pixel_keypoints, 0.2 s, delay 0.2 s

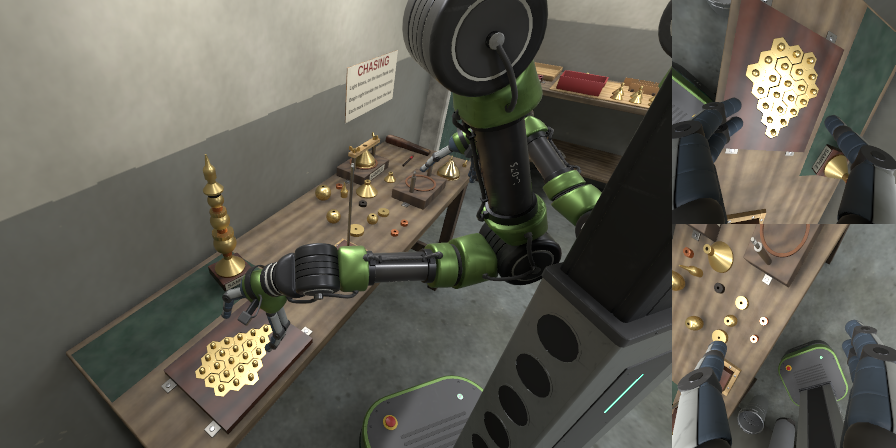R 329 -152 1058, -18 57 80, 98 15 12, 126, tips 0 -75 146, 12 74 147, -12 74 147. L -173 206 729, -36 74 56, -86 -50 11, 92, tips 0 55 146, 12 -54 146, -12 -54 147. Base. Camera 736, 2 -79 -61

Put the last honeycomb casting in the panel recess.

R630375500 L447601467392626446439686463t500500500i500500500m500499500 B500500500
